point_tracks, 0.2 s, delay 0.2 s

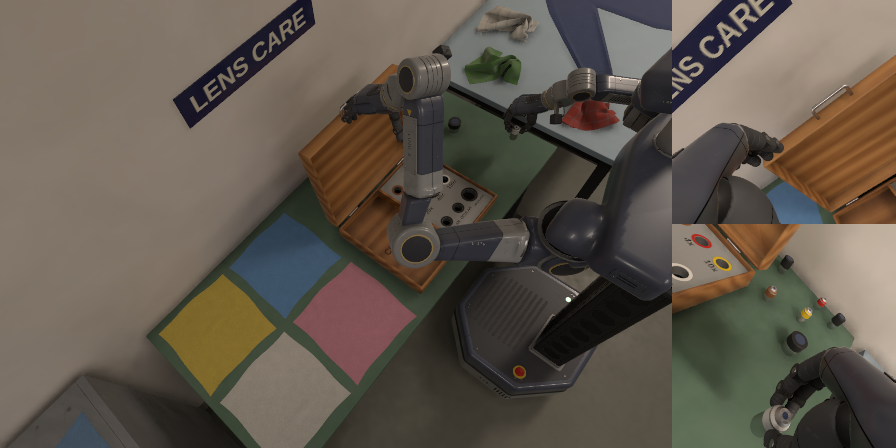R 561 -297 1366, 10 47 88, -89 -35 29, 16, tips 15 30 124, 24 63 125, 6 60 125, -10 42 56, -22 41 51. L 91 -215 949, 11 47 87, 75 54 -39, 96, tips 15 12 123, 21 -106 124, 4 -106 125, -13 -107 122, -28 -104 102. Base. Camera 1224, -11 -47 -87
0: (525.9, 100.1, 1.261)
1: (521.2, 129.4, 1.361)
2: (509.3, 126.0, 1.372)
3: (0.015, 0.030, 0.124)
4: (0.024, 0.063, 0.125)
5: (0.006, 0.060, 0.125)
6: (-0.010, 0.042, 0.056)
7: (-0.022, 0.041, 0.051)
10: (375.6, 81.4, 0.844)
11: (398.7, 135.8, 0.927)
12: (356.7, 111.5, 0.972)
13: (0.015, 0.012, 0.123)
14: (0.021, -0.106, 0.124)
15: (0.004, -0.106, 0.125)
16: (-0.013, -0.107, 0.122)
17: (-0.028, -0.104, 0.102)
base: (0.000, 0.000, 0.000)

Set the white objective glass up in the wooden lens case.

0: (510.8, 103.5, 1.234)
1: (504.7, 132.4, 1.336)
2: (497.5, 130.4, 1.342)
3: (0.015, 0.041, 0.121)
4: (0.023, 0.057, 0.123)
5: (0.006, 0.055, 0.124)
6: (-0.010, 0.042, 0.057)
7: (-0.021, 0.042, 0.051)
10: (375.5, 81.5, 0.844)
11: (398.6, 135.9, 0.927)
12: (356.6, 111.6, 0.972)
